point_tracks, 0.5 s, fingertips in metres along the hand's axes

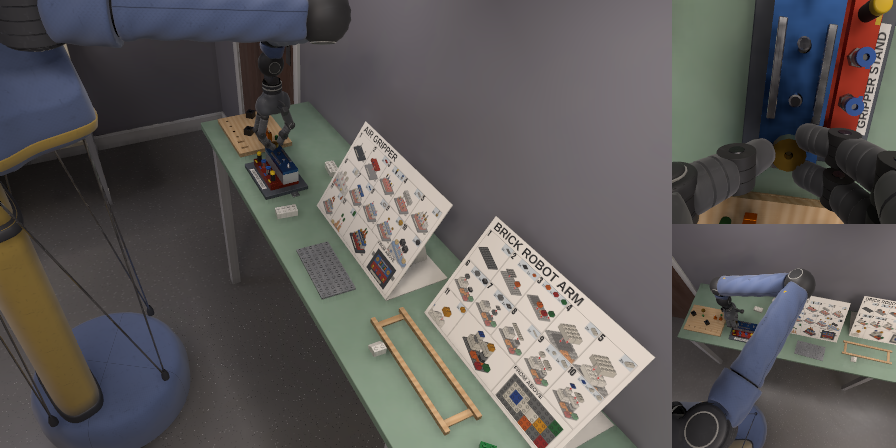R -199 -271 1702, -3 76 65, -86 31 -41, 13, tips 0 -18 176, 15 18 177, -15 18 177. Base. Camera 1004, 4 -76 -65
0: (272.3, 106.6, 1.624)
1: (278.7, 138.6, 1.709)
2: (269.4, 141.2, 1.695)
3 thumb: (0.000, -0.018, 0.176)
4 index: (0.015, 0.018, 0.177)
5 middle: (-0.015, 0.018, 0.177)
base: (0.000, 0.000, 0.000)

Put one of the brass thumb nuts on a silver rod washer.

0: (272.2, 106.9, 1.621)
1: (276.6, 141.0, 1.696)
2: (271.3, 139.5, 1.702)
3 thumb: (0.000, -0.005, 0.171)
4 index: (0.015, 0.009, 0.173)
5 middle: (-0.015, 0.007, 0.174)
